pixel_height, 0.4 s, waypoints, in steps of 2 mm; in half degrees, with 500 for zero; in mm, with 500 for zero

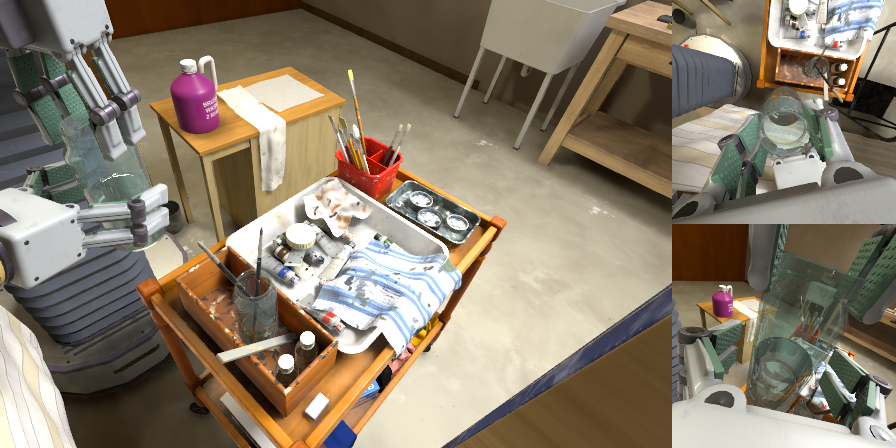R -230 307 337, 32 28 90, 94 0 -33, 104. L -231 220 336, -1 100 0, 96 1 -29, 55. Camera 1338, 6 71 70, 100 -9 0

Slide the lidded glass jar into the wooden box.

R114192516499499501500 L090124560500500500490
